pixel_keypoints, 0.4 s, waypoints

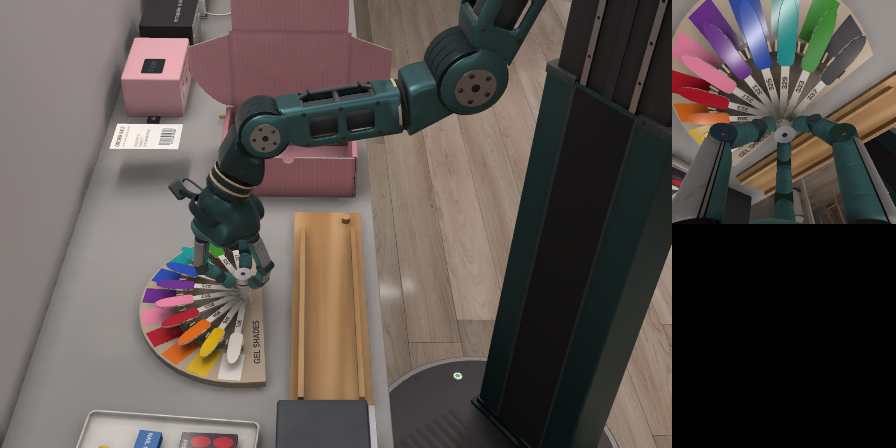R -134 71 1210, 10 73 68, 91 -34 23, 25, tips 0 -20 152, 18 10 152, -18 10 152. Base. Camera 897, 3 -77 -64

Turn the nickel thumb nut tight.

R391480496390584494420558501t500497500i502501500m498501500 B500500500
